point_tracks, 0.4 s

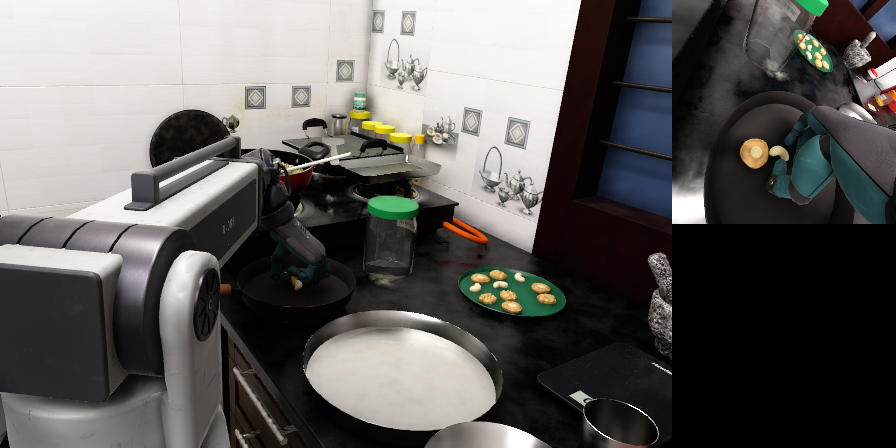R -73 115 990, -22 92 34, 97 20 9, 9, tips 18 28 104, 18 68 105, 6 36 85, -8 31 75, -18 32 67. Base. Camera 1319, 5 -93 -35
0: (308.9, 225.9, 0.950)
1: (287.9, 283.8, 0.989)
2: (303.2, 286.8, 0.991)
3: (0.018, 0.028, 0.104)
4: (0.018, 0.068, 0.105)
5: (0.006, 0.036, 0.085)
6: (-0.008, 0.031, 0.075)
7: (-0.018, 0.032, 0.067)
base: (0.000, 0.000, 0.000)

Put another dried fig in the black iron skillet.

0: (309.1, 224.4, 0.949)
1: (288.0, 282.4, 0.988)
2: (303.4, 285.4, 0.991)
3: (0.017, 0.028, 0.105)
4: (0.018, 0.067, 0.105)
5: (0.006, 0.036, 0.087)
6: (-0.008, 0.031, 0.077)
7: (-0.018, 0.033, 0.070)
